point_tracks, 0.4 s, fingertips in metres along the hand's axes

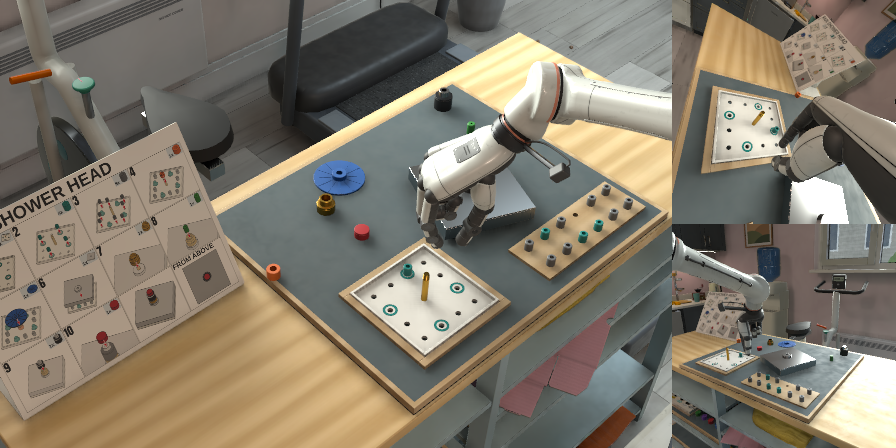R 184 21 1519, 0 72 70, -99 9 -9, 7, tips 21 47 177, 22 88 179, 9 63 101, -14 58 90, -31 56 82. Base. Camera 2008, 0 -72 -69
0: (456.4, 180.3, 1.435)
1: (457.8, 235.3, 1.520)
2: (441.2, 236.8, 1.518)
3 thumb: (0.021, 0.047, 0.177)
4 index: (0.022, 0.088, 0.179)
5 middle: (0.009, 0.063, 0.101)
6 ring: (-0.014, 0.058, 0.090)
7 little: (-0.031, 0.056, 0.082)
base: (0.000, 0.000, 0.000)

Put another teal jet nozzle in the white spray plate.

0: (517.1, 164.9, 1.461)
1: (516.3, 220.8, 1.544)
2: (500.0, 221.1, 1.544)
3 thumb: (0.022, 0.047, 0.177)
4 index: (0.023, 0.087, 0.179)
5 middle: (0.008, 0.062, 0.105)
6 ring: (-0.015, 0.057, 0.093)
7 little: (-0.029, 0.055, 0.085)
